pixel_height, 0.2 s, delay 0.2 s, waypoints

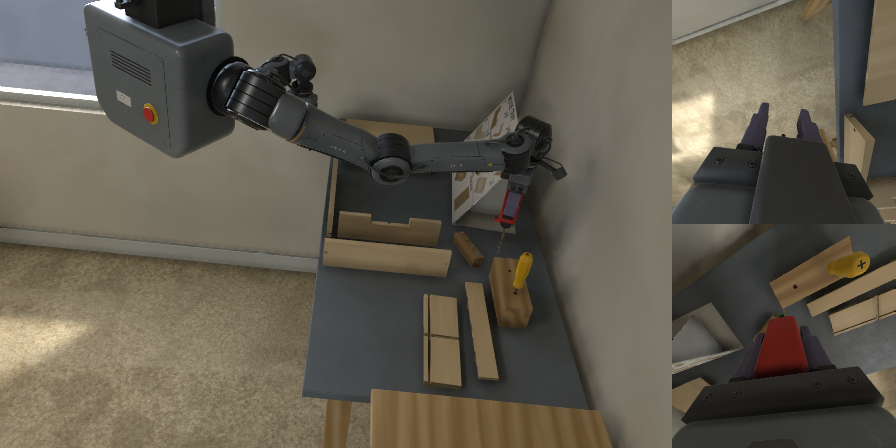R 522 945 1354, 0 100 0, -34 0 -94, 46. L -32 1087 1931, -1 100 0, 87 0 -49, 42. Base. Camera 1192, 5 61 79, 100 -8 0

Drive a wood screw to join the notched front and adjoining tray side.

R497199233500528500490 L299126105500500500500 B500500500
